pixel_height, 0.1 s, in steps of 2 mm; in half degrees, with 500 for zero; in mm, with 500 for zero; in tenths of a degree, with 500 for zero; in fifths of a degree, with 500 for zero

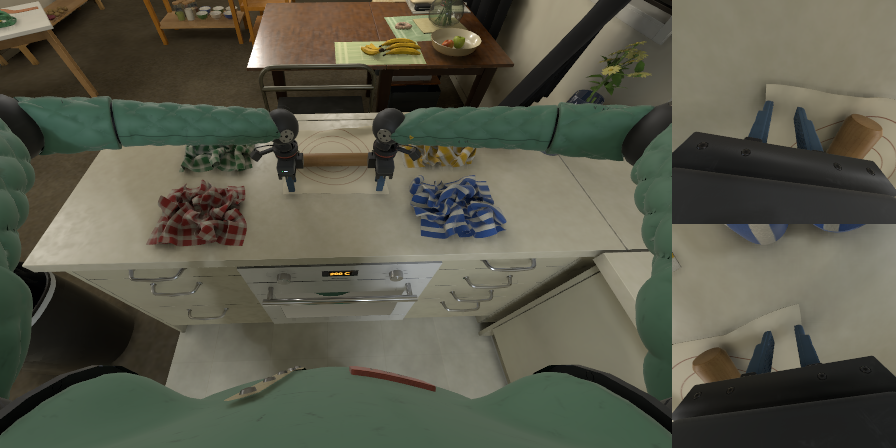R 138 645 606, 0 100 0, 0 0 -100, 30. L -140 645 603, 0 100 -1, 0 1 100, 30. Base. Head 0 55. Camera 1581, 0 82 57, 100 0 0

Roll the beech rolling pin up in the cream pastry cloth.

R378183466500500500500 L291184465500500500500 B500500500
